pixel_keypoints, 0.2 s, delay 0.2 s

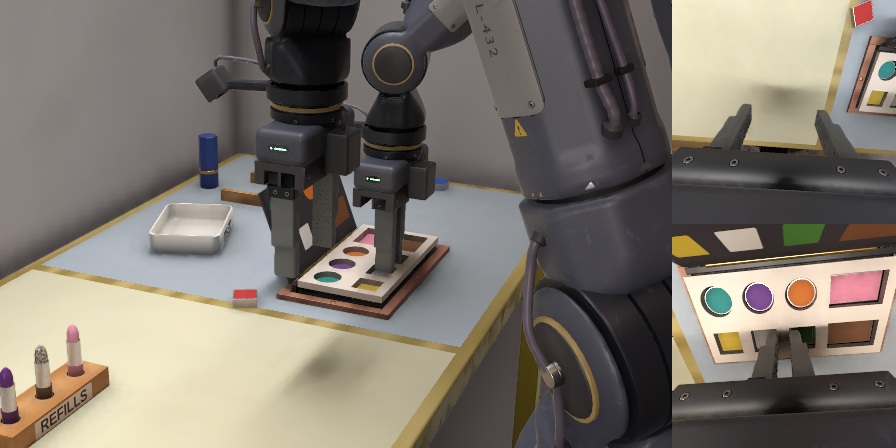R 58 37 1156, -2 94 34, 39 -30 87, 12. L -27 21 937, -2 94 34, 39 -31 87, 70. Camera 1259, 2 -94 -34

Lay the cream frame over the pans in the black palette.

R555394501544559495558538506 L470341500489510500448559500
